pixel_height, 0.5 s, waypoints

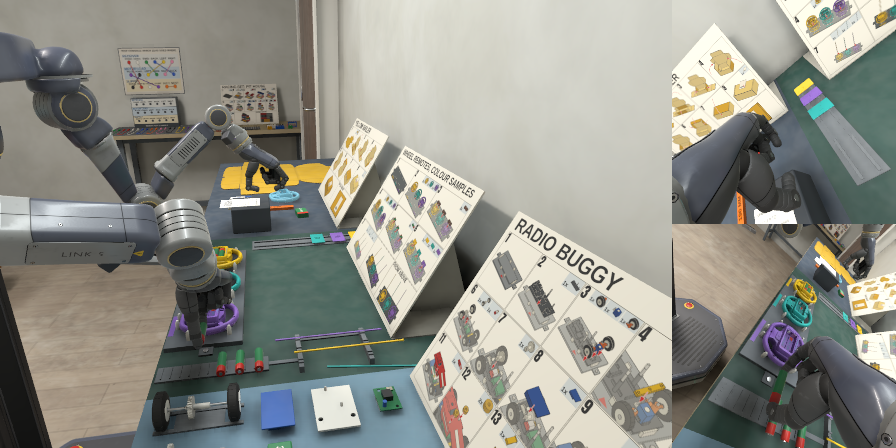R -226 409 639, 0 100 0, -14 0 99, 29, tips 15 16 124, 15 76 125, 6 45 63, -10 42 56, -22 42 51. L -197 350 1227, 0 100 0, -99 0 -16, 24, tips 16 -20 106, 16 -74 107, 6 -44 74, -10 -40 66, -22 -39 60. Base. Camera 473, -1 34 94, 100 2 0

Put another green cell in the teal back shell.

R203292069500499500485t501516498i502484497m500500500r500501499l501499501 L266192123500500500500t500500500i500500500m500500500r500500499l500500500 B500500500
